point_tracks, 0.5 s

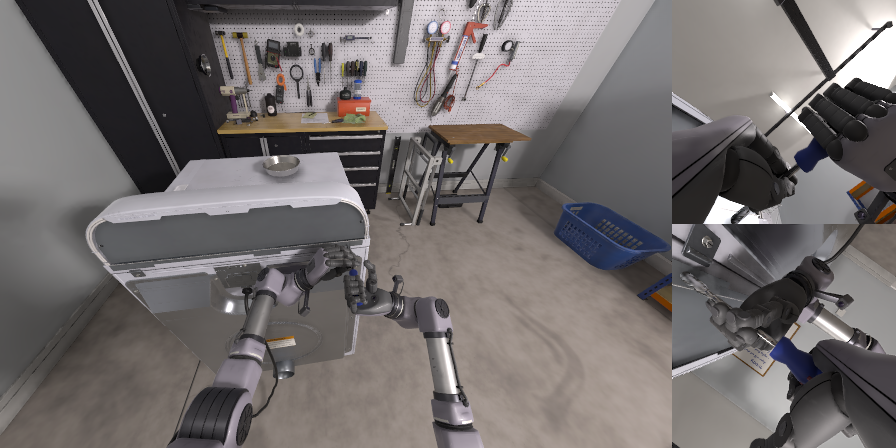R 33 111 518, -36 -75 -56, -93 28 22, 18, tips 22 6 125, 21 39 65, 5 37 61, -11 36 60, -27 36 55. L 51 109 618, 98 -10 16, -3 77 64, 0, tips 14 -45 123, 21 -51 126, 5 -45 124, -11 -50 121, -30 -54 109. Base. Head 0 40. Camera 1385, 0 -77 -64
0: (364.2, 299.6, 0.585)
1: (357.1, 268.9, 0.514)
2: (341.7, 272.7, 0.522)
3: (0.022, 0.006, 0.125)
4: (0.021, 0.039, 0.065)
5: (0.005, 0.037, 0.061)
6: (-0.011, 0.036, 0.060)
7: (-0.027, 0.036, 0.055)
10: (310.1, 268.1, 0.599)
11: (353.3, 264.9, 0.625)
12: (353.9, 260.2, 0.612)
13: (0.014, -0.045, 0.123)
14: (0.021, -0.051, 0.126)
15: (0.005, -0.045, 0.124)
16: (-0.011, -0.050, 0.121)
17: (-0.030, -0.054, 0.109)
base: (0.000, 0.000, 0.000)
head: (0.001, 0.698)

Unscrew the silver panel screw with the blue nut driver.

0: (350.2, 298.0, 0.583)
1: (379.3, 268.2, 0.530)
2: (362.8, 263.6, 0.520)
4: (0.021, 0.043, 0.063)
5: (0.005, 0.046, 0.067)
6: (-0.011, 0.038, 0.054)
7: (-0.027, 0.038, 0.053)
10: (307.2, 267.4, 0.601)
11: (350.3, 264.2, 0.627)
12: (350.9, 259.4, 0.614)
13: (0.021, -0.085, 0.098)
14: (0.019, -0.023, 0.111)
15: (0.005, -0.037, 0.119)
16: (-0.011, -0.045, 0.119)
